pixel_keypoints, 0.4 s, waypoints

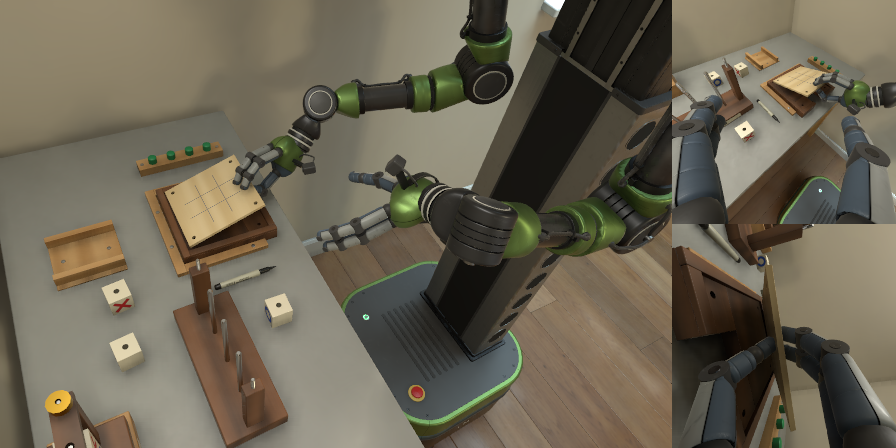R -183 -81 1022, -67 54 -51, 0 -69 -72, 0, tips 0 -16 143, 12 2 145, -12 1 144. L 13 -27 817, -88 7 48, 30 -70 65, 126, tips 0 75 145, 12 -74 147, -12 -74 147. Base. Camera 1619, 11 -65 -75

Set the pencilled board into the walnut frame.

R448399497406446496404439500t500515494i500482489m500484491 B500500500
